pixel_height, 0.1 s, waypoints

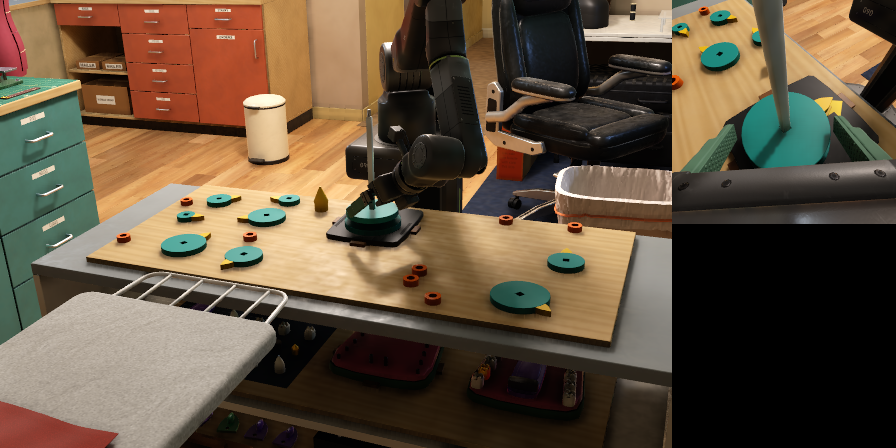R 52 586 1515, -47 62 64, 81 0 59, 110. Base. Camera 662, -2 38 92, 100 5 0

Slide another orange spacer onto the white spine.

R383201093499485498460 B500500500
